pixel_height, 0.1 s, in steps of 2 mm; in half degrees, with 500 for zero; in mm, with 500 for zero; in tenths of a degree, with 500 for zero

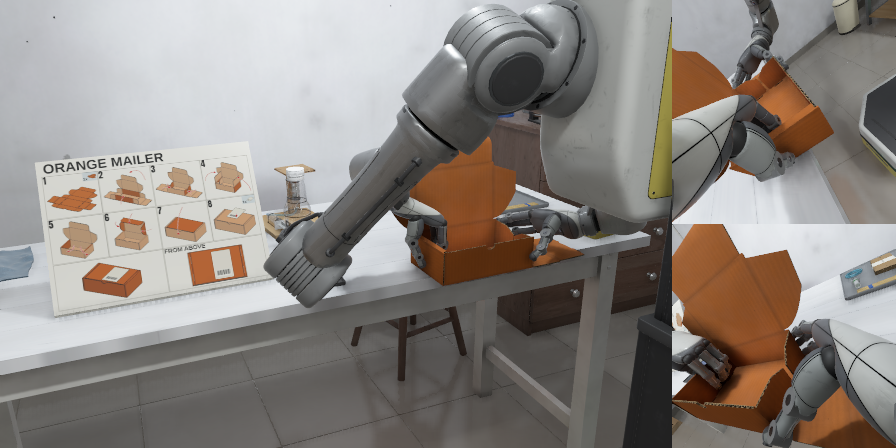R 366 476 1230, -84 44 -31, -35 -2 94, 104, tips 8 -16 129, 27 131 123, 8 130 125, -11 122 126. L 171 487 1167, 0 100 0, -94 0 -35, 4, tips 17 -42 132, 26 -62 135, 7 -62 133, -11 -62 131. Base. Camera 1263, -1 32 95, 100 3 0

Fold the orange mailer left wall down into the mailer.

R511242393t498544504i499481508m499485504r501500500 L425262386500500500496t494470485i497517492m499507496r500504498 B500500500
